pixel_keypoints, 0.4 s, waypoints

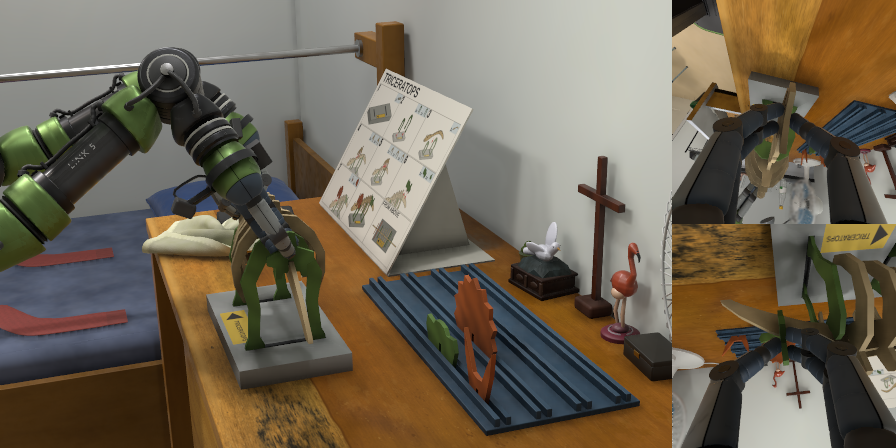R -65 26 1202, 48 74 46, -33 -34 88, 0, tips 0 -9 144, 12 8 146, -12 8 146. L -147 -26 1519, 17 97 -19, 92 -9 38, 5, tips 0 12 146, 12 -8 147, -12 -12 147. Base. Camera 593, -4 -95 -32

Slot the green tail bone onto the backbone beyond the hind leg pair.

R396424501449537503446530500t500515493i500486494m500485494 L394365500412473499400475501t500478489i500515492m500517493 B500499500
